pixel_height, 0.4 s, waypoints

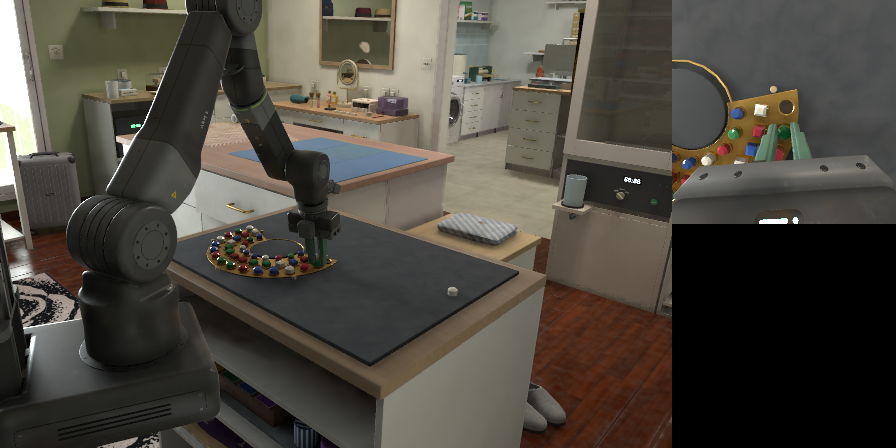R -34 502 1184, 8 99 15, 88 0 -47, 18. Base. Camera 533, 1 33 94, 100 -2 0

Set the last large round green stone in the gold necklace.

R317258031500501500515 B500500500
